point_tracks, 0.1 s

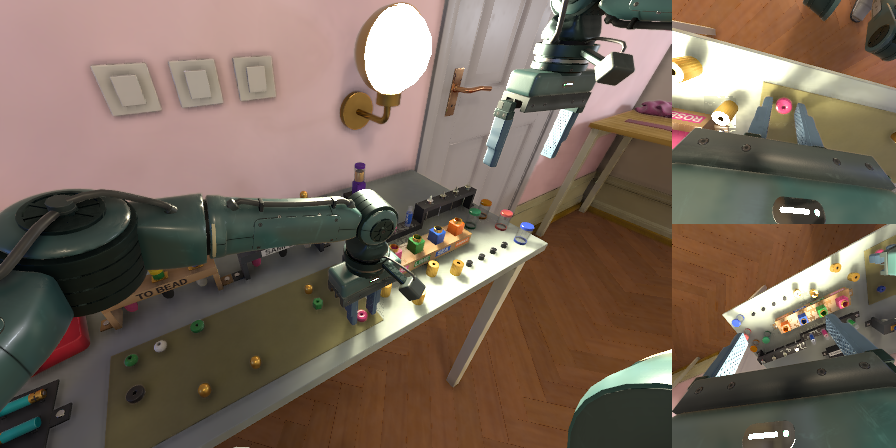R 303 -115 456, 0 81 59, -96 18 -24, 110. L 47 158 507, 1 80 59, -86 31 -41, 32. Base. Camera 1209, 0 -81 -59
0: (555.4, 69.2, 0.385)
1: (551.8, 148.1, 0.472)
2: (488.2, 157.3, 0.441)
10: (364.6, 262.7, 0.436)
11: (348.8, 316.7, 0.497)
12: (372.3, 304.3, 0.518)
base: (0.000, 0.000, 0.000)

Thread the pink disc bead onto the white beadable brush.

0: (555.4, 69.3, 0.385)
1: (551.8, 148.1, 0.472)
2: (488.2, 157.3, 0.441)
10: (364.3, 264.2, 0.438)
11: (348.6, 317.8, 0.498)
12: (372.0, 305.4, 0.520)
